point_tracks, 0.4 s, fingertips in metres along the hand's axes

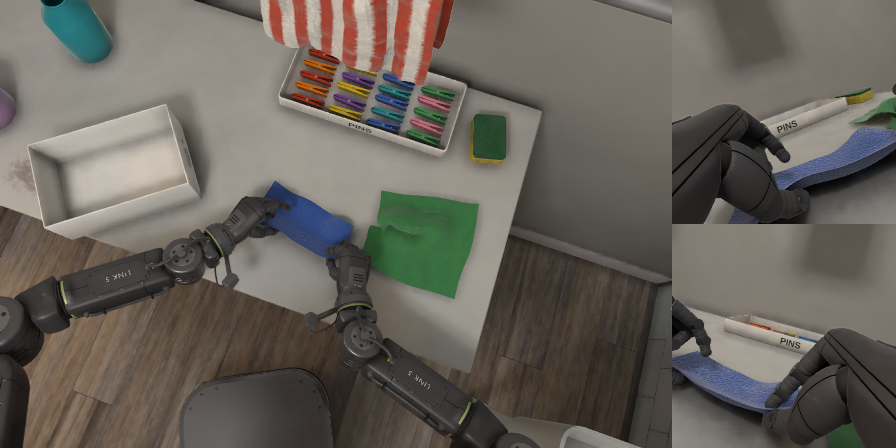R -8 45 949, -39 -36 85, 34 -91 -23, 0, tips 11 22 104, 16 31 101, 5 38 53, -9 36 47, -18 35 43. L -104 -12 974, 66 -2 75, -39 85 36, 18, tips 13 -18 104, 13 -60 105, 5 -37 62, -8 -34 55, -18 -33 50. Camera 970, 1 -24 -97
0: (357.8, 275.4, 0.847)
1: (329.0, 251.9, 0.952)
2: (332.6, 242.3, 0.947)
3 thumb: (0.011, 0.022, 0.104)
4 index: (0.016, 0.031, 0.101)
5 middle: (0.005, 0.038, 0.053)
6 ring: (-0.009, 0.036, 0.047)
7 little: (-0.018, 0.035, 0.043)
10: (230.7, 217.4, 0.884)
11: (278.0, 225.1, 0.981)
12: (284.8, 208.4, 0.967)
13 thumb: (0.013, -0.018, 0.104)
14 index: (0.013, -0.060, 0.105)
15 middle: (0.005, -0.037, 0.062)
16 ring: (-0.008, -0.034, 0.055)
17 little: (-0.018, -0.033, 0.050)

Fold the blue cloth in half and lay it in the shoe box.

0: (357.8, 276.4, 0.853)
1: (329.1, 252.8, 0.957)
2: (332.7, 243.3, 0.952)
3 thumb: (0.014, 0.039, 0.099)
4 index: (0.018, 0.022, 0.096)
10: (214.8, 209.8, 0.886)
11: (263.6, 218.1, 0.983)
12: (270.1, 201.3, 0.969)
15 middle: (0.005, -0.037, 0.063)
16 ring: (-0.008, -0.033, 0.055)
